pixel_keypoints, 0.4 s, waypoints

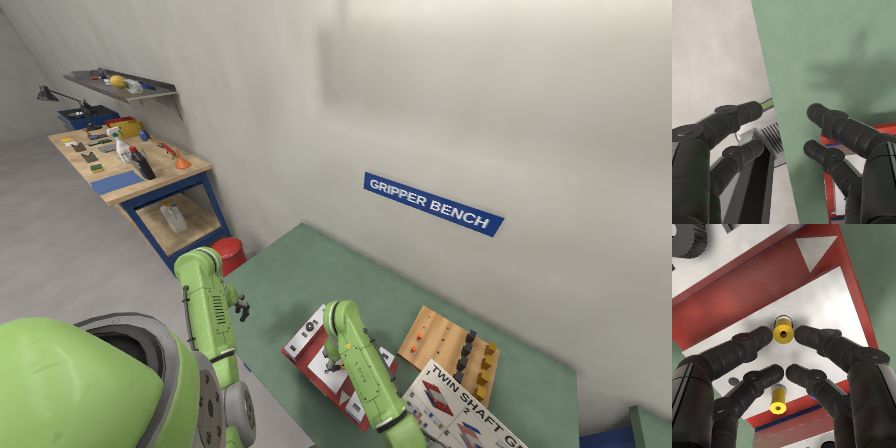R 14 421 702, 0 77 64, -90 28 -33, 16, tips 19 -16 146, 18 16 146, -18 9 145, -18 -8 145. L -320 291 685, 0 77 64, 76 -42 50, 35, tips 18 26 146, 18 -25 146, -18 -26 147, -18 26 147. Base. Camera 904, 0 -77 -64

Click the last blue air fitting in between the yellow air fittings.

R511646441519668452501681442t500490501i500510501m500517501r500483501 L402605518420631511406644521i500500500m500500500r500501500 B500500500
